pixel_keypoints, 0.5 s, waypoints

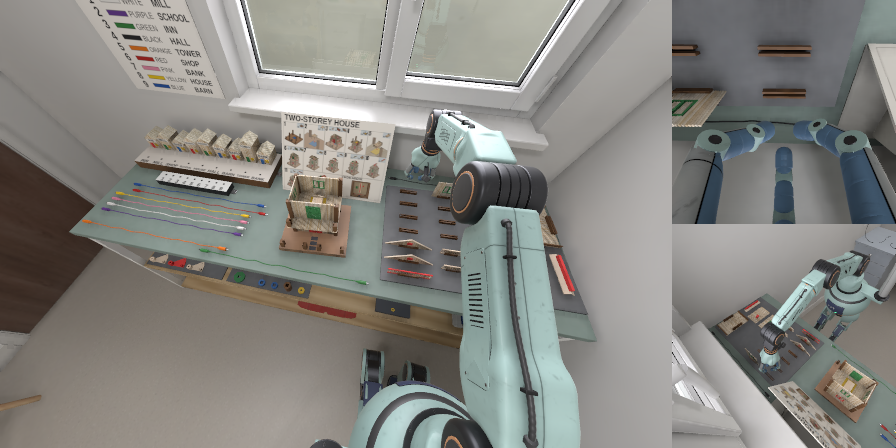R 306 -189 856, 4 34 94, -77 -59 25, 23, tips 0 -19 147, 17 10 147, -17 10 146. Base. Camera 1478, 0 -54 -84

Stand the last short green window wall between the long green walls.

R590395498582429500576422497t500500500i500500500m500500500 B503440500
